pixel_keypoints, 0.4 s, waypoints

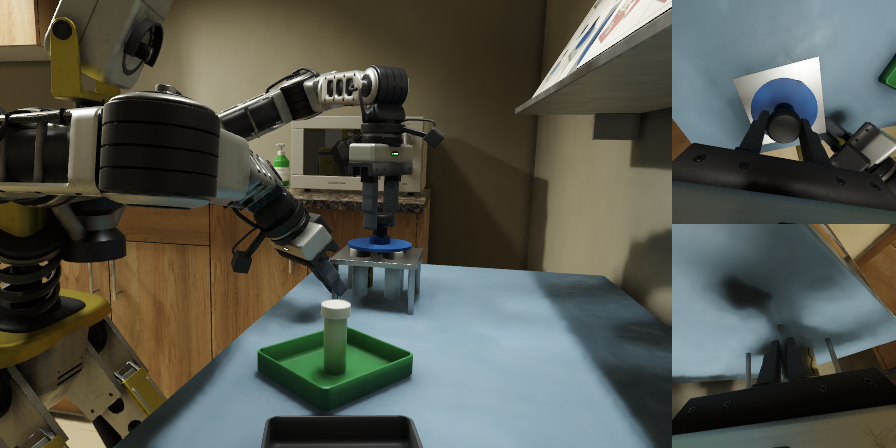R -1 95 778, 52 72 46, -55 -13 82, 10. L 71 -6 806, -2 99 15, -65 10 -75, 42. Base. Camera 1062, 2 -99 -15

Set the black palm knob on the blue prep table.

R455508500502592505495587495 L545379499548495498539488500 B500500500
